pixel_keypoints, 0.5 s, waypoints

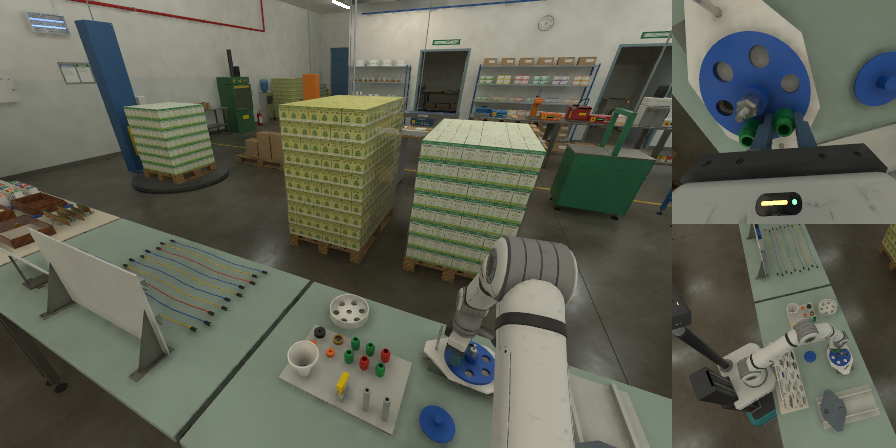R 362 403 859, 0 88 48, -66 36 -66, 28. Base. Camera 838, 0 -88 -48

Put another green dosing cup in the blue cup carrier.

R626654499622686504614706493 B500500500
